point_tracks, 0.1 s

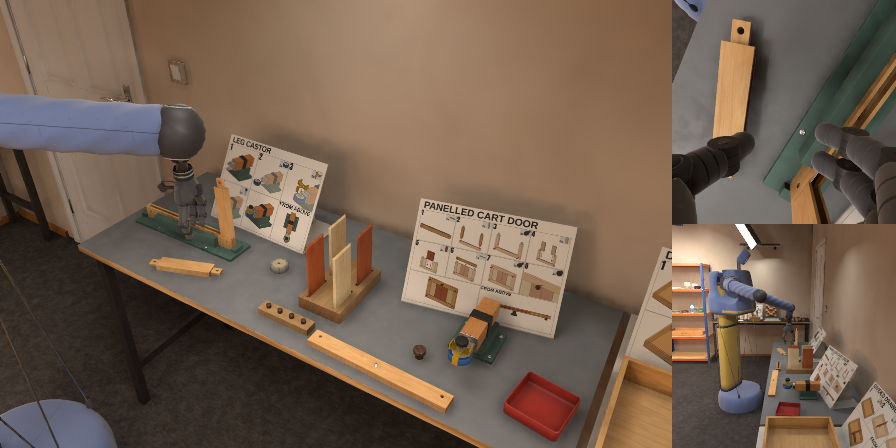R -450 9 1818, 2 84 54, 11 -54 84, 56, tips 0 -40 176, 15 39 178, -15 39 178. Base. Camera 1101, -2 -84 -54
0: (186.3, 192.7, 1.753)
1: (188.3, 232.5, 1.786)
2: (196.0, 219.4, 1.850)
3: (0.000, -0.040, 0.176)
4: (0.015, 0.039, 0.178)
5: (-0.015, 0.039, 0.178)
base: (0.000, 0.000, 0.000)

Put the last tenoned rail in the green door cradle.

0: (181.7, 204.8, 1.716)
1: (182.9, 245.0, 1.750)
2: (192.5, 231.5, 1.812)
4: (0.015, 0.038, 0.178)
5: (-0.015, 0.038, 0.178)
